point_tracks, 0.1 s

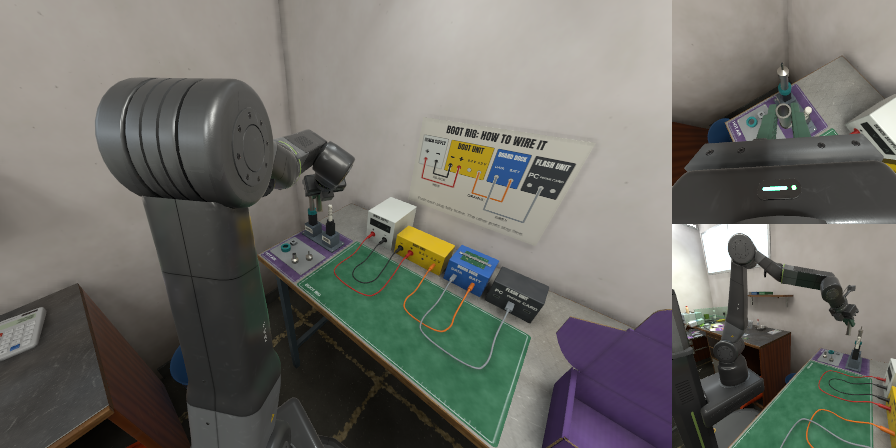R -55 -94 775, -24 18 95, 95 -18 27, 19. Base. Head -36 34. Camera 587, 0 -83 -56
0: (325.0, 179.7, 0.660)
1: (311.5, 194.0, 0.769)
2: (323.3, 192.2, 0.780)
base: (0.000, 0.000, 0.000)
head: (-0.633, 0.596)

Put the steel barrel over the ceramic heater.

0: (333.9, 172.0, 0.675)
1: (323.0, 186.7, 0.788)
2: (329.2, 185.8, 0.792)
